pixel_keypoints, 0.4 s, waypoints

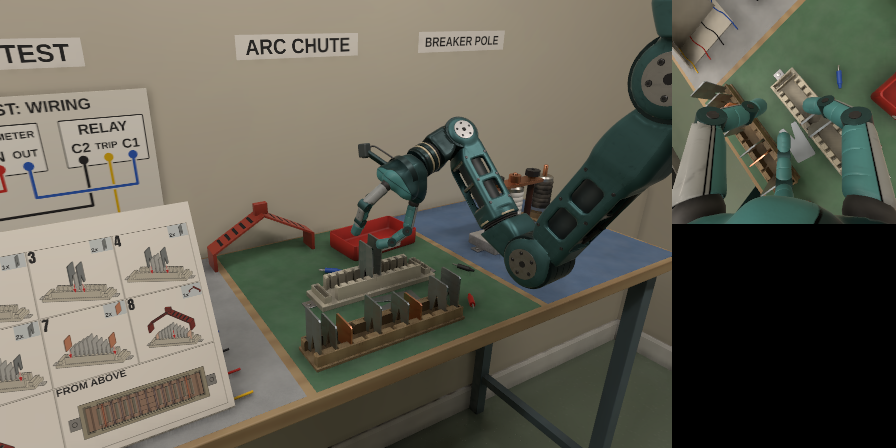R 59 13 911, -56 80 22, 56 16 81, 50, tips 0 -32 153, 30 17 152, -29 17 152. Base. Camera 1361, -1 -93 -38

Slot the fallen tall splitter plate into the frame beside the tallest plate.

R567452471525532496539528486t500508500i494497500m506497500 B500500500
